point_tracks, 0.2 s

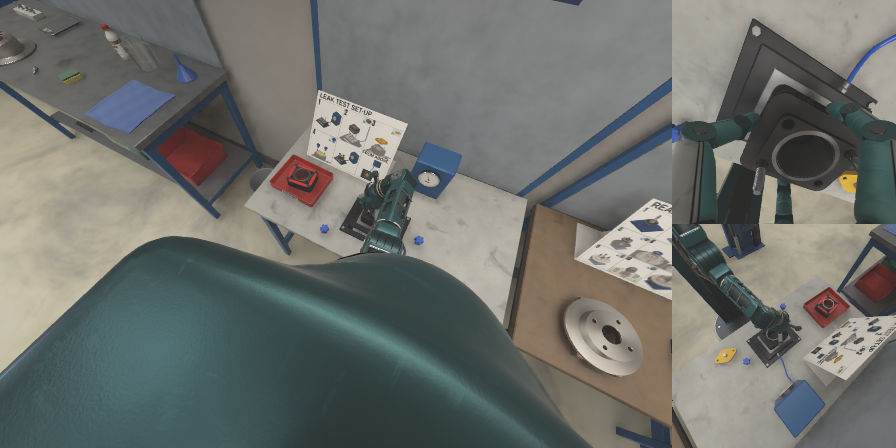R 152 -54 910, 3 44 90, 87 42 -24, 95, tips 0 -39 150, 54 31 152, -57 33 153. Base. Camera 903, 0 -43 -90
0: (376.5, 192.9, 0.802)
1: (359.7, 203.9, 0.923)
2: (385.6, 215.5, 0.896)
3: (0.000, -0.039, 0.150)
4: (0.054, 0.031, 0.152)
5: (-0.057, 0.033, 0.153)
base: (0.000, 0.000, 0.000)

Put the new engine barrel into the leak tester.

0: (376.5, 193.7, 0.802)
1: (361.3, 205.3, 0.922)
2: (383.9, 215.5, 0.898)
3: (0.000, -0.030, 0.148)
4: (0.028, 0.016, 0.150)
5: (-0.030, 0.018, 0.152)
